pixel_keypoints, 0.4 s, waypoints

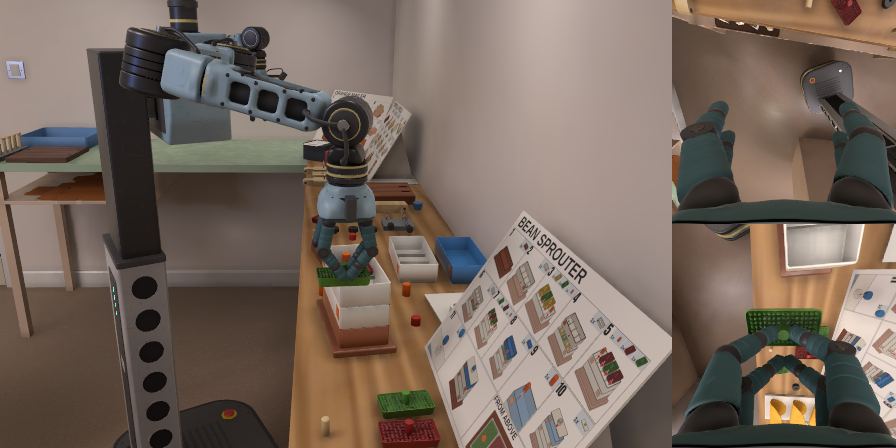R 14 66 850, -1 95 31, 99 -2 12, 8, tips 19 -12 131, 19 12 131, -19 6 130, -19 -6 130. L -240 -340 1721, -1 94 33, 16 33 -93, 112, tips 19 66 131, 19 -66 131, -19 -66 131, -19 66 131. Base. Camera 543, 1 -95 -32

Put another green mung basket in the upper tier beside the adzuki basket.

R526437658518536653529535653t500507497i500489495m500492496r500509496 L420275500422339500421330500i500500500m500500500 B500500500
